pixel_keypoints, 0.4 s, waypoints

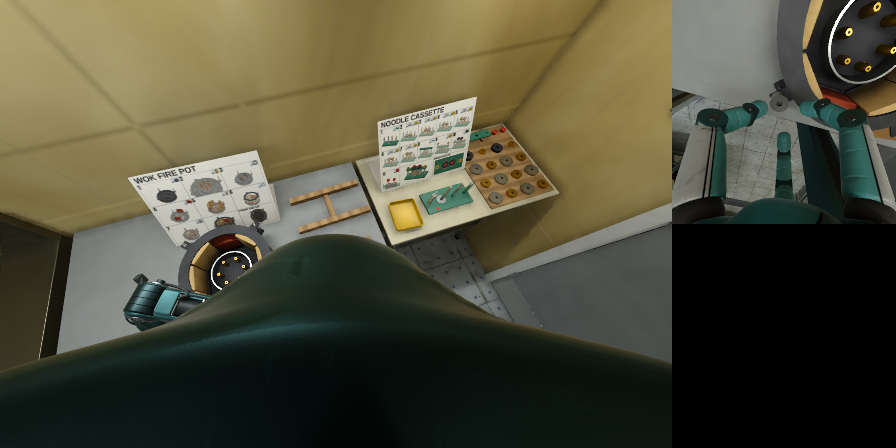R -444 257 684, -1 41 91, 100 -8 4, 44, tips 0 -31 153, 26 15 152, -26 15 152. Base. Camera 911, 0 -41 -91

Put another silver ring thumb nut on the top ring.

R344610495356619497381617494t500498500i502501500m498501500 B500500500
